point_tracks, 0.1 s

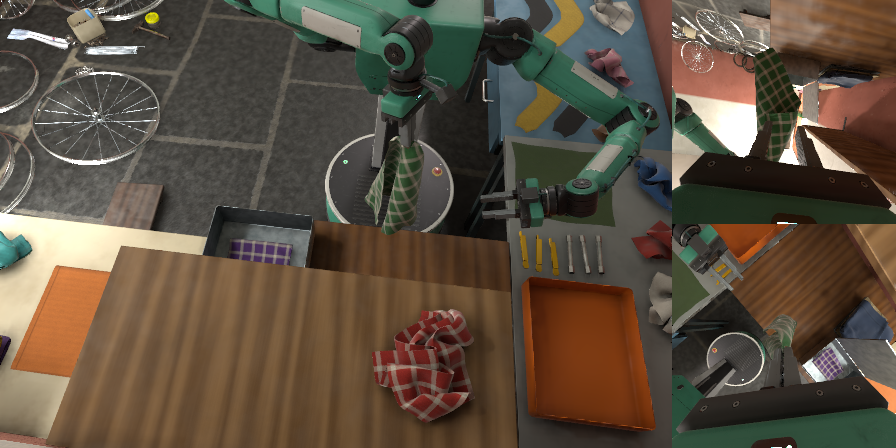R 146 -175 957, 12 65 75, -60 65 -47, 3. L 367 -42 1139, -96 8 27, -6 88 -47, 34. Base. Camera 1277, -1 -47 -88
0: (406.0, 86.5, 0.867)
1: (409.3, 134.2, 0.963)
2: (403.5, 140.5, 0.952)
10: (538.8, 200.9, 1.107)
11: (486.7, 215.4, 1.126)
12: (484.6, 196.2, 1.152)
base: (0.000, 0.000, 0.000)

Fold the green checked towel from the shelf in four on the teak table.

0: (409.3, 85.0, 0.868)
1: (411.1, 133.2, 0.963)
2: (403.3, 139.4, 0.953)
10: (535.7, 198.9, 1.107)
11: (484.2, 214.2, 1.124)
12: (481.5, 195.0, 1.150)
